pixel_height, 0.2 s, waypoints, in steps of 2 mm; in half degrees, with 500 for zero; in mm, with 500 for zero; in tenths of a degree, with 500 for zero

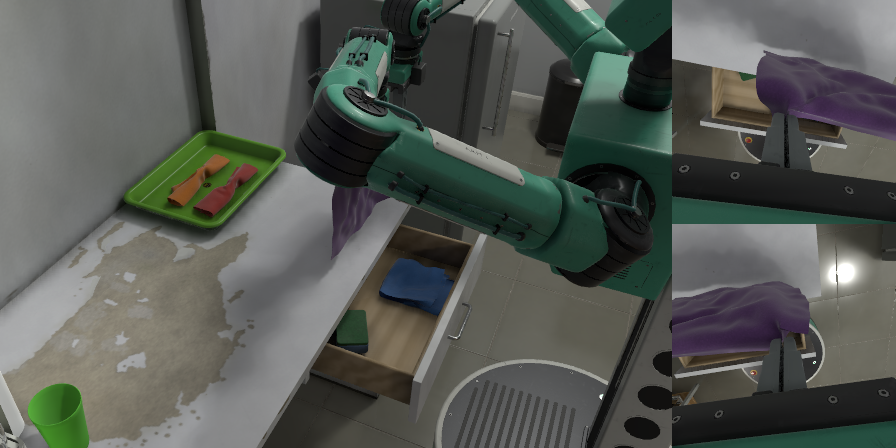R 135 676 1218, 1 100 0, 42 -1 91, 2. L 57 675 1052, 0 100 0, 40 0 91, 2. Base. Camera 1692, 0 62 78, 100 -1 0

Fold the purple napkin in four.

R396116503500500500502 L361160503500500500501 B500500500
